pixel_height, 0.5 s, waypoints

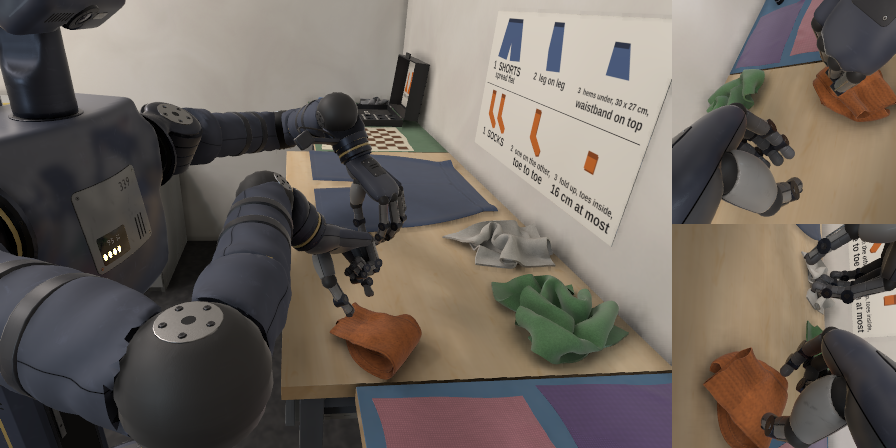R 49 402 557, 44 85 -29, 55 0 84, 27, tips 15 17 124, 15 76 126, 7 43 74, -10 40 66, -21 39 59. L 77 369 707, 0 100 -1, -74 1 67, 20, tips 15 -29 124, 21 -64 125, 4 -65 125, -13 -65 121, -27 -67 109. Base. Camera 624, 2 45 89, 100 -4 0

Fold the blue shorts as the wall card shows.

R372275284519506527501t500500500i500500500m500500500r500500500l500500500 L370233255500500500501t500500500r500500500l500500500 B500500500
